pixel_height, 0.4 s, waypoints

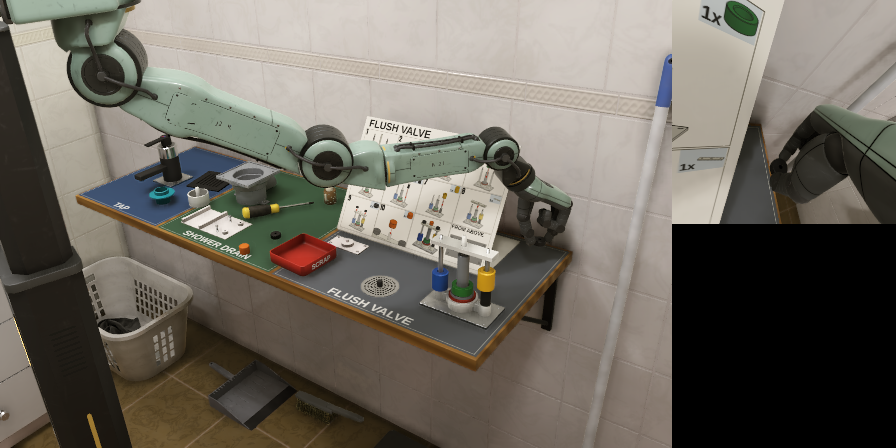R 405 710 1239, 0 100 0, 98 0 21, 9, tips 20 37 148, 20 78 150, 8 54 76, -13 50 68. Base. Camera 802, -3 47 88, 100 6 0

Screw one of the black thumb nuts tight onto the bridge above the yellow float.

R540221128500500500491t500510497i502490498m500500501r500502499 B500500500
